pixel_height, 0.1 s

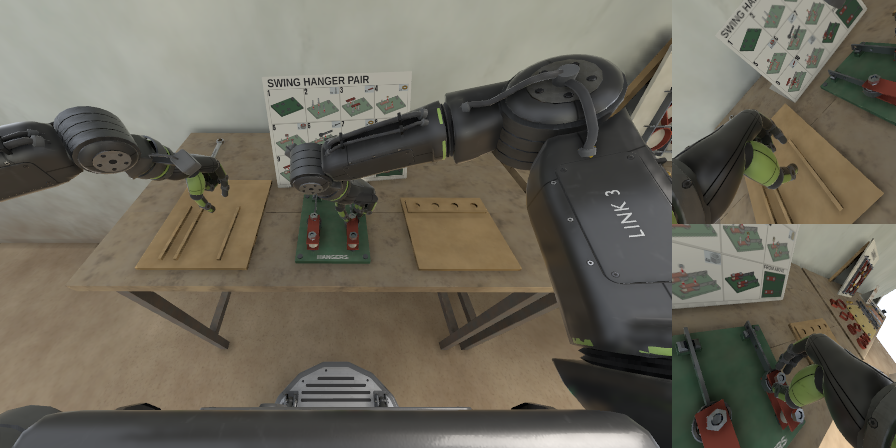R 41 411 377, 3 100 2, 80 -4 59, 19, tips 14 30 124, 24 63 125, 7 64 125, -10 43 56, -22 42 51. L -265 350 366, 0 100 0, -26 0 -97, 22, tips 15 -21 124, 15 -72 125, 7 -44 74, -10 -40 66, -21 -39 59. Base. Head 0 50. Camera 464, 0 77 64, 100 0 0

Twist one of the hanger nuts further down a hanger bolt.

R351213053500494500499t500501500i500500500m500500500r500499500l501499500 L217198113500500500499t500500500i500500500m500500500r500500500l500500500 B500500500
